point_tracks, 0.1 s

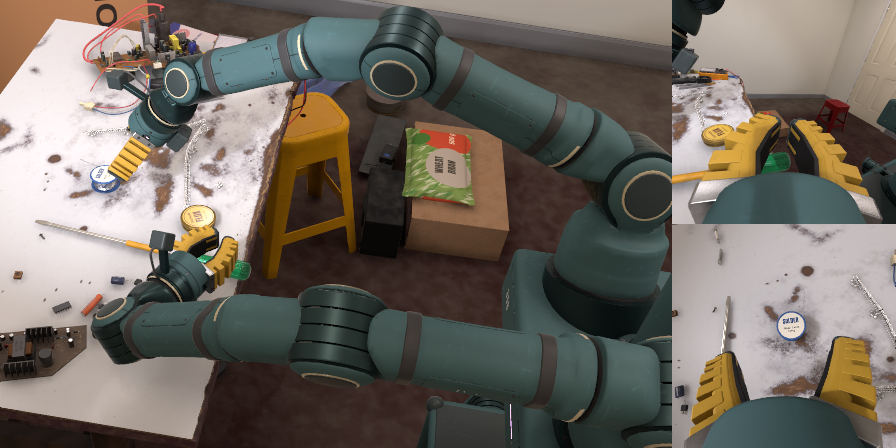R -339 -117 1329, -65 50 58, 11 -69 72, 77. L -169 29 1183, 52 -56 64, 85 43 -32, 10. Camera 965, 10 -71 -70
0: (165.3, 108.0, 1.260)
1: (117.6, 170.0, 1.295)
2: (134.8, 132.7, 1.364)
10: (163.2, 293.9, 1.106)
11: (226.2, 247.6, 1.178)
12: (209.7, 238.7, 1.188)

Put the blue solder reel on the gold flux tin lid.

0: (149.7, 112.6, 1.277)
1: (99.8, 170.3, 1.312)
2: (120.2, 134.2, 1.381)
10: (163.1, 294.0, 1.106)
11: (225.8, 247.5, 1.179)
12: (209.9, 238.8, 1.188)
